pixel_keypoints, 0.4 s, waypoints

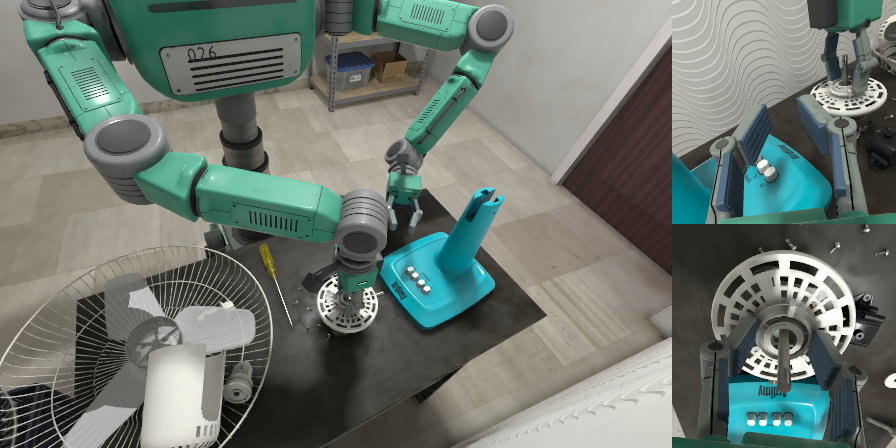R 24 140 619, -6 65 75, -33 -73 60, 43. L 140 2 672, -14 77 -62, -99 -15 4, 25. Base. Camera 649, 6 -66 -75

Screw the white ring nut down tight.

R518554500505623505518591495 L566440500554497500576502500 B500500500
